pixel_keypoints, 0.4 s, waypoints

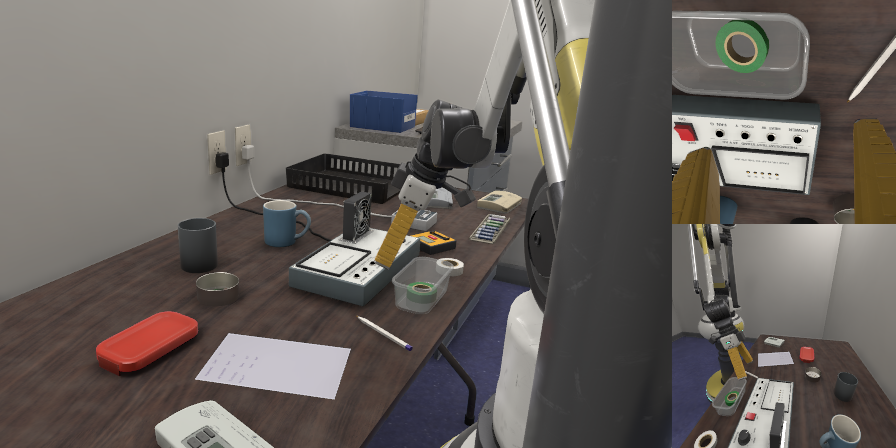R 101 42 1079, -32 77 56, -31 47 -83, 109. Camera 1260, 2 -94 -33

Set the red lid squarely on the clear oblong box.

R498471431484508446487589448
